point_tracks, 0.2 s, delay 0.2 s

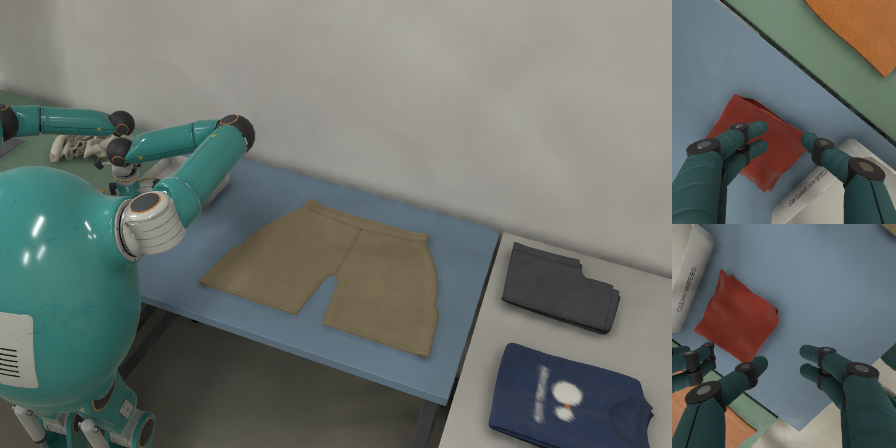R -538 -16 1912, -7 68 73, 28 72 -64, 34, tips 0 -26 146, 12 25 147, -12 25 147. L -598 -77 2063, -8 82 56, -24 -56 79, 36, tips 0 27 145, 12 -26 146, -12 -26 147. Base. Camera 2093, 9 -80 -60
0: (127.2, 184.9, 1.824)
1: (132.5, 209.9, 1.929)
2: (134.6, 224.3, 1.895)
3: (0.000, -0.026, 0.146)
4: (0.012, 0.025, 0.147)
5: (-0.012, 0.025, 0.147)
10: (124.0, 160.0, 1.996)
11: (127.6, 191.2, 2.085)
12: (127.8, 201.5, 2.041)
13: (0.000, 0.027, 0.145)
14: (0.012, -0.026, 0.146)
15: (-0.012, -0.026, 0.147)
base: (0.000, 0.000, 0.000)

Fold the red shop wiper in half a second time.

0: (131.6, 185.0, 1.828)
1: (136.3, 209.6, 1.934)
2: (138.6, 225.0, 1.897)
3: (0.000, -0.028, 0.146)
4: (0.012, 0.027, 0.147)
5: (-0.012, 0.027, 0.147)
10: (122.2, 159.3, 1.995)
11: (125.8, 190.4, 2.085)
12: (126.2, 201.0, 2.040)
14: (0.012, -0.027, 0.147)
15: (-0.012, -0.027, 0.147)
base: (0.000, 0.000, 0.002)
